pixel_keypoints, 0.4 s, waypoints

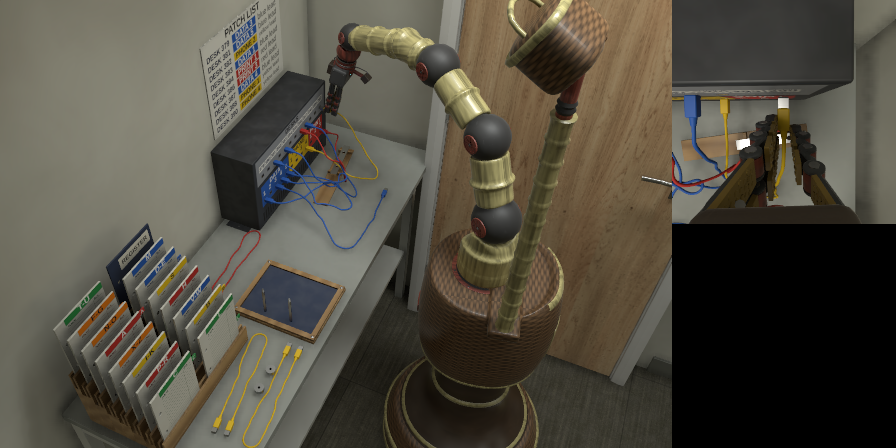R -10 -386 2230, -21 63 75, 40 -65 65, 13. Camera 2308, 0 -71 -71

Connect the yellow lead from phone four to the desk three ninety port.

R501281501492325503495321499
